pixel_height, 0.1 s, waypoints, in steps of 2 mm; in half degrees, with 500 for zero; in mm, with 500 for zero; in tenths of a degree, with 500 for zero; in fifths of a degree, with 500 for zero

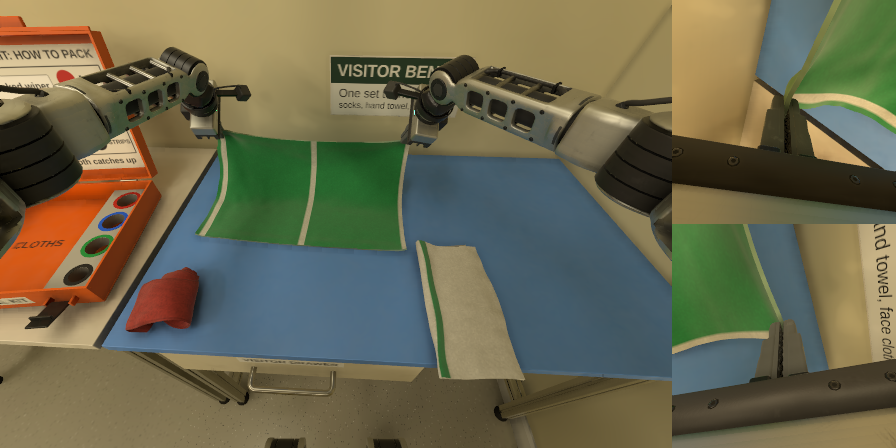R 171 340 588, -12 82 57, 13 -55 82, 2. L -290 338 612, -15 83 54, 5 56 -83, 3. Base. Head 0 48. Camera 1293, 0 74 67, 100 0 0

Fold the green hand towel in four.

R406136477500500500502 L218131478500500500498 B500500500 E498505
